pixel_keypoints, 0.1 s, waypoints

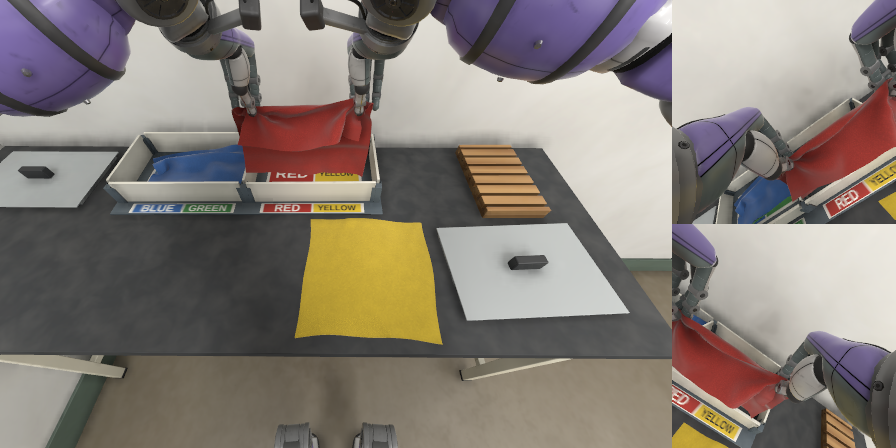R 38 -198 429, 0 54 84, -5 -84 54, 0, tips 16 41 124, 21 52 126, 4 50 125, -13 47 122. L -140 -197 427, 0 54 84, -4 84 -54, 0, tips 16 -40 123, 22 -52 126, 7 -52 125, -12 -47 122. Base. Head 0 54. Camera 471, 0 -58 -81

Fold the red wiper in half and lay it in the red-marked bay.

R528191524521324518520314518t505534482i497476488m501491495r500500500 L392192524416326518418315518t503466482i497523489m498511494r500499500 B500500500 E499499
